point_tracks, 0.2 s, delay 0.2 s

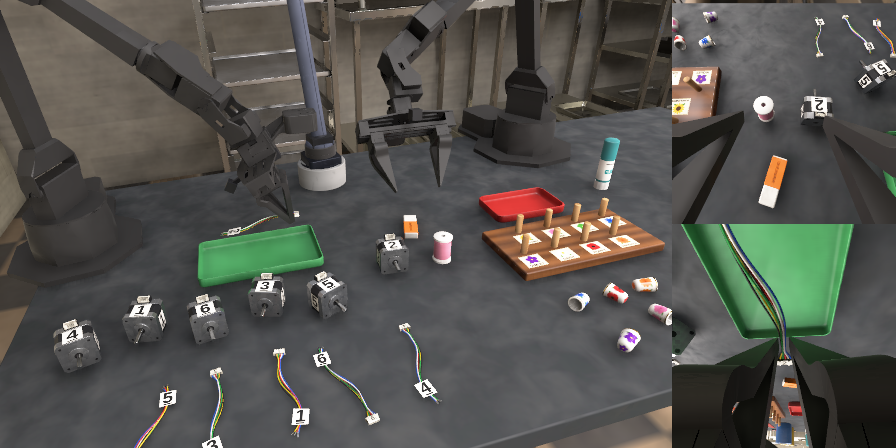R -72 -15 736, 47 76 45, -16 -43 89, 9. L 121 -63 706, 15 97 -20, -99 14 -11, 66. Camera 419, -6 -86 -50
0: (246.8, 150.2, 0.683)
1: (289.9, 217.3, 0.724)
2: (288.5, 209.8, 0.749)
10: (400.6, 108.1, 0.730)
11: (387.4, 185.0, 0.702)
12: (442.3, 177.8, 0.711)

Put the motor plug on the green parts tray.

0: (246.5, 152.8, 0.685)
1: (290.2, 218.2, 0.729)
2: (288.9, 211.8, 0.751)
10: (400.7, 108.2, 0.730)
11: (387.4, 185.0, 0.702)
12: (442.3, 177.9, 0.711)
